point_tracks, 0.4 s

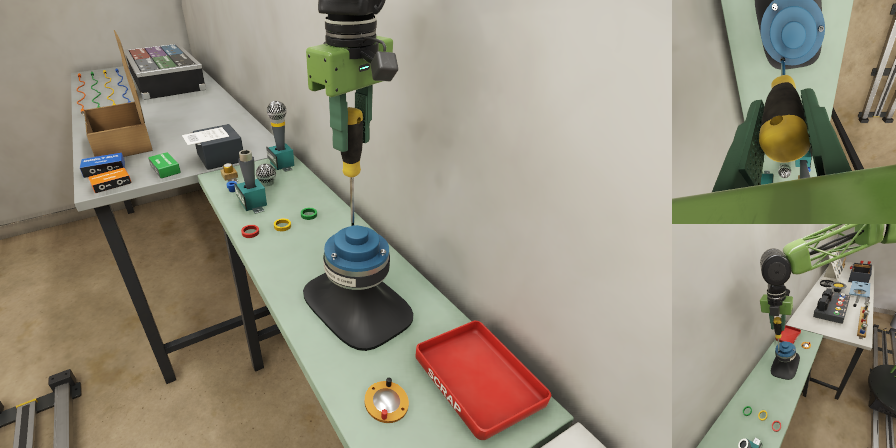R 22 -114 608, 3 82 57, -74 40 -54, 32. Base. Camera 530, -2 -82 -57
0: (350.0, 57.6, 0.540)
1: (363.2, 139.2, 0.622)
2: (337.1, 149.9, 0.594)
base: (0.000, 0.000, 0.000)

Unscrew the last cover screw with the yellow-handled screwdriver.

0: (352.1, 60.9, 0.541)
1: (352.8, 144.1, 0.618)
2: (350.7, 149.9, 0.602)
